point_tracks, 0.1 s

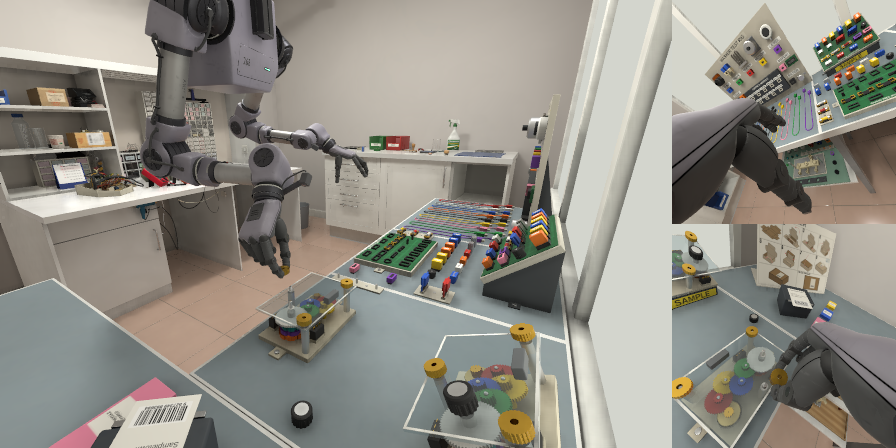R -110 88 606, 29 92 27, -35 36 -86, 11, tips 15 28 124, 22 63 126, 5 45 63, -12 42 57, -28 40 51. L 60 -187 1207, 25 94 25, -94 17 29, 96, tips 15 12 123, 26 -105 124, 5 -106 125, -16 -106 122, -40 -102 103. Base. Camera 391, -1 -95 -31
0: (258.8, 211.1, 0.574)
1: (283.8, 263.0, 0.620)
2: (276.0, 270.5, 0.593)
3: (0.015, 0.028, 0.124)
4: (0.022, 0.063, 0.126)
5: (0.005, 0.045, 0.063)
6: (-0.012, 0.042, 0.057)
7: (-0.028, 0.040, 0.051)
10: (342.8, 146.2, 1.177)
11: (336.3, 179.2, 1.224)
12: (364.1, 173.0, 1.191)
13: (0.015, 0.012, 0.123)
14: (0.026, -0.105, 0.124)
15: (0.005, -0.106, 0.125)
16: (-0.016, -0.106, 0.122)
17: (-0.040, -0.102, 0.103)
base: (0.000, 0.000, 0.000)

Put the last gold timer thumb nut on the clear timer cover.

0: (262.9, 215.7, 0.573)
1: (286.2, 268.1, 0.617)
2: (281.8, 273.2, 0.599)
3: (0.017, 0.039, 0.121)
4: (0.021, 0.052, 0.122)
6: (-0.012, 0.043, 0.056)
10: (342.8, 146.2, 1.177)
11: (336.3, 179.3, 1.224)
12: (364.1, 173.0, 1.190)
